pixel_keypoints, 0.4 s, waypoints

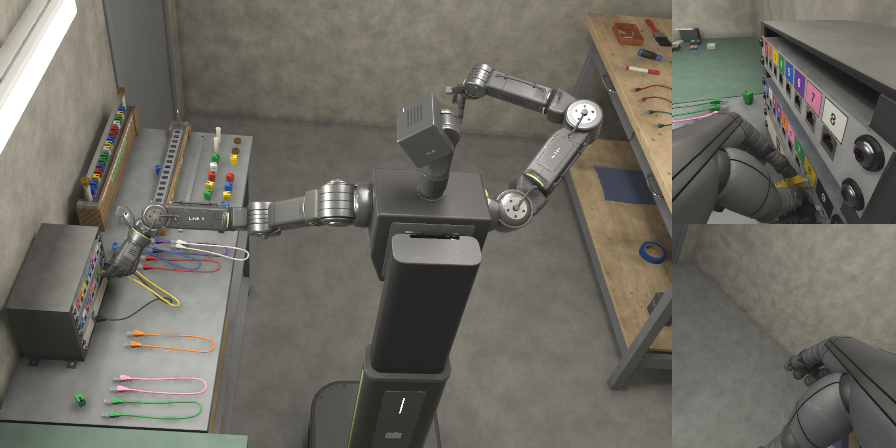R 362 -337 2105, -8 70 71, -2 -71 70, 81, tips 13 -10 103, 18 89 104, 3 90 105, -11 90 102, -24 88 86. L -612 128 1886, -71 52 47, -3 -70 72, 2, tips 14 -29 104, 15 -49 106, 6 -38 53, -8 -36 47, -18 -35 43. Base. Camera 1588, 8 -70 -71

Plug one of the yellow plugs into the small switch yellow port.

R628279500622345500618315500 L305534491280562492278574489t499502500i499499500m500501501r500500500l500500500 B500500500
